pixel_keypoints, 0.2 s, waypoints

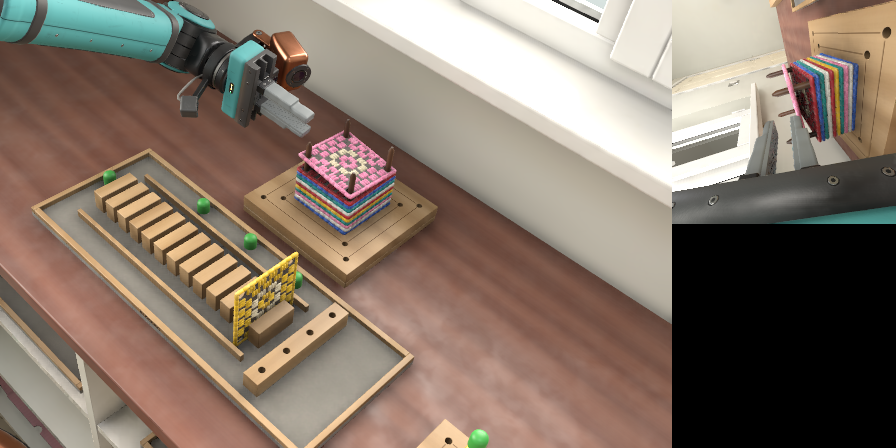R -48 -142 1085, 79 57 -22, -23 61 76, 16. Camera 1593, 11 -71 -70

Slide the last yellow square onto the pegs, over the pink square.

R400245473468318485460341487
